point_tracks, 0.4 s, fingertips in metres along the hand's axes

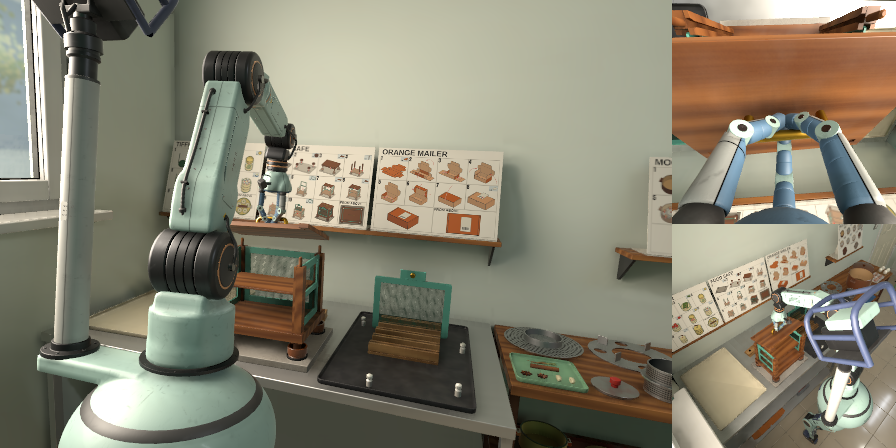R -187 -6 1189, -11 98 15, -69 -18 70, 0, tips 0 -5 146, 4 5 145, -7 5 145. Base. Camera 533, 5 -99 -14
0: (275.1, 180.3, 1.172)
1: (273.5, 221.6, 1.182)
2: (269.6, 220.4, 1.196)
3 thumb: (0.000, -0.005, 0.146)
4 index: (0.004, 0.005, 0.145)
5 middle: (-0.007, 0.005, 0.145)
base: (0.000, 0.000, 0.000)

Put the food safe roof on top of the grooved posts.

0: (274.9, 183.7, 1.162)
1: (273.2, 225.6, 1.170)
2: (267.3, 223.5, 1.191)
3 thumb: (0.000, 0.010, 0.136)
4 index: (-0.013, -0.008, 0.132)
5 middle: (0.011, -0.006, 0.132)
